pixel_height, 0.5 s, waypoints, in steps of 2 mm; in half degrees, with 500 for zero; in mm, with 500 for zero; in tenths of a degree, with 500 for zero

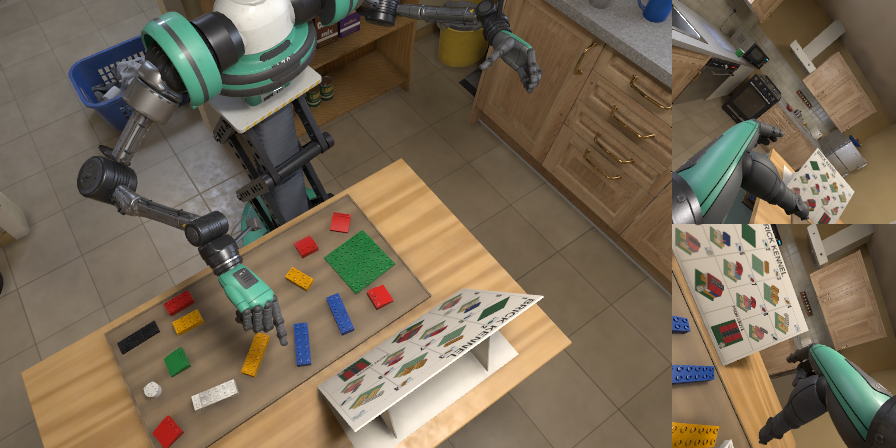R -181 920 305, -3 84 -55, 82 -30 -49, 72, tips 15 -12 123, 16 106 124, 7 44 75, -10 40 66, -21 39 60. L 373 824 881, -43 2 -90, -90 -2 43, 96, tips 15 12 123, 21 -106 124, 4 -106 125, -13 -107 122, -28 -104 102. Base. Camera 2014, -3 86 50, 100 4 0

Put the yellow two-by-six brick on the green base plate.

R247340501502474537499t500500500i500500500m500500501r500500500l500500500 L508072595 B500500500
